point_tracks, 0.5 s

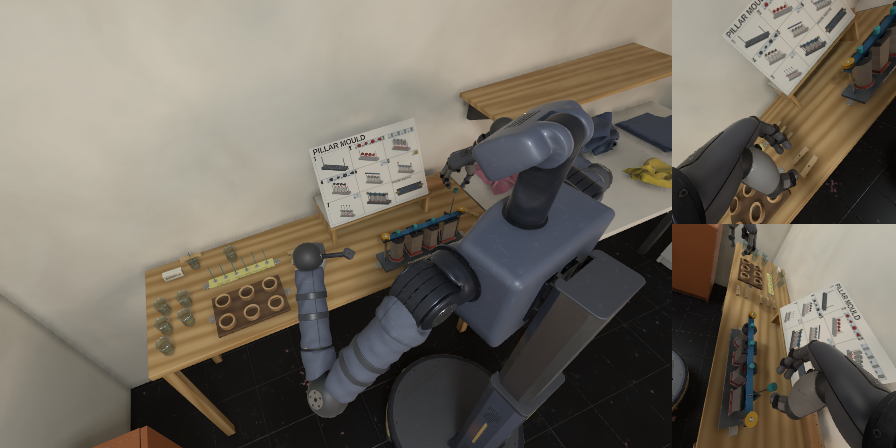R 398 -133 1203, 8 69 72, -99 -4 16, 29, tips 16 25 124, 23 68 126, 7 68 125, -10 41 63, -21 39 57. L -46 137 1092, 8 69 72, 7 72 -69, 31, tips 16 -24 124, 24 -70 125, 7 -70 125, -10 -40 66, -22 -39 59. Base. Camera 1097, -8 -69 -72
0: (461.1, 153.0, 1.116)
1: (462.7, 183.1, 1.199)
2: (447.5, 182.8, 1.207)
3: (0.016, 0.025, 0.124)
4: (0.023, 0.068, 0.126)
5: (0.007, 0.068, 0.125)
6: (-0.010, 0.041, 0.063)
7: (-0.021, 0.039, 0.057)
10: (315.0, 242.9, 1.005)
11: (320.1, 275.6, 1.074)
12: (319.4, 261.9, 1.109)
13: (0.016, -0.024, 0.124)
14: (0.024, -0.070, 0.125)
15: (0.007, -0.070, 0.125)
16: (-0.010, -0.040, 0.066)
17: (-0.022, -0.039, 0.059)
base: (0.000, 0.000, 0.000)

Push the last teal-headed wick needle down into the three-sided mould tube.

0: (461.1, 152.8, 1.116)
1: (459.8, 182.9, 1.200)
2: (450.5, 182.7, 1.205)
3: (0.016, 0.039, 0.125)
4: (0.021, 0.062, 0.126)
5: (0.004, 0.062, 0.126)
6: (-0.010, 0.040, 0.065)
7: (-0.022, 0.039, 0.059)
10: (315.0, 242.9, 1.005)
11: (320.1, 275.6, 1.074)
12: (319.5, 262.0, 1.109)
14: (0.024, -0.069, 0.125)
16: (-0.010, -0.040, 0.065)
17: (-0.021, -0.039, 0.059)
